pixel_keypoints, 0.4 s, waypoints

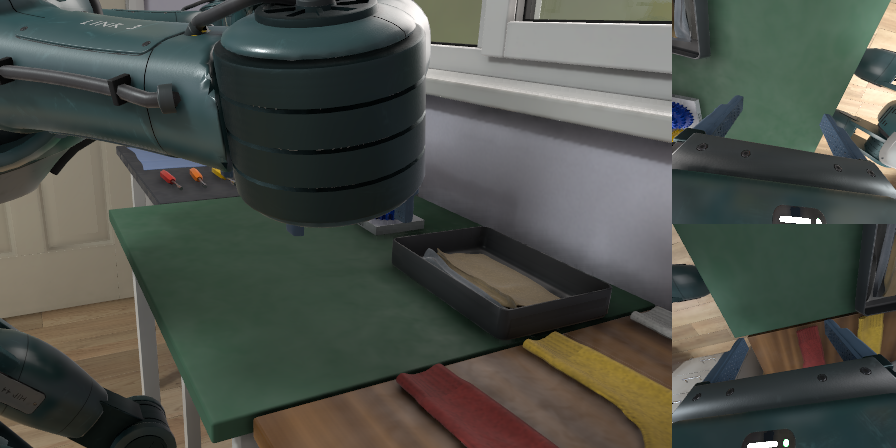R 16 -9 577, -3 95 30, 90 -11 43, 108. L -80 -77 752, -3 95 32, -90 12 -43, 108. Base. Camera 327, 3 -95 -32

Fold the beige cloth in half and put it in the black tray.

done
